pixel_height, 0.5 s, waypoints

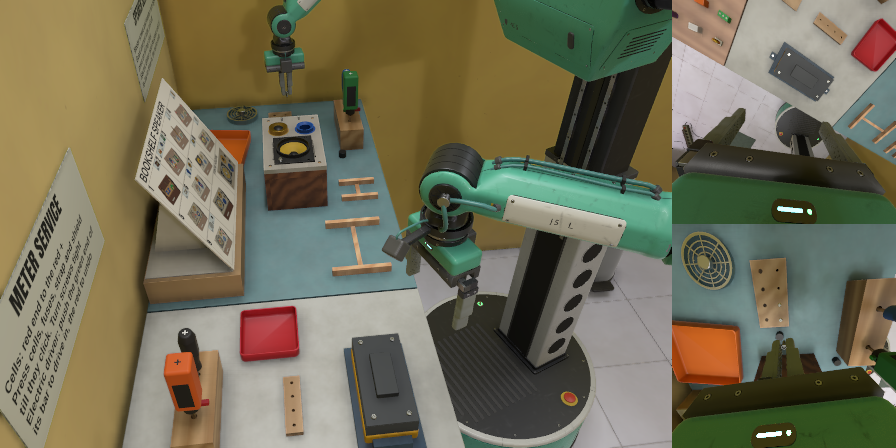R -158 807 1560, 0 100 0, 97 0 23, 8. L 140 630 576, 0 100 0, -46 0 89, 110. Base. Camera 963, -1 65 76, 100 1 0

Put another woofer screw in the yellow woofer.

R295109187499477499492 L435292333500500500500 B500500500
